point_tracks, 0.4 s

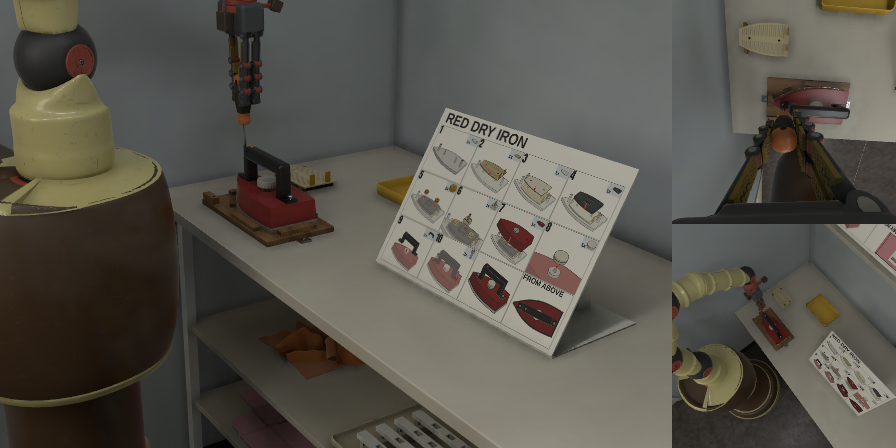R -184 -260 1905, 0 93 36, 64 28 -72, 30. Base. Camera 701, 1 -93 -37
0: (240.3, 31.1, 1.861)
1: (235.1, 89.5, 1.923)
2: (249.5, 94.2, 1.887)
base: (0.000, 0.000, 0.000)

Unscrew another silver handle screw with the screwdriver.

0: (240.3, 28.9, 1.858)
1: (238.3, 87.4, 1.920)
2: (246.2, 92.0, 1.885)
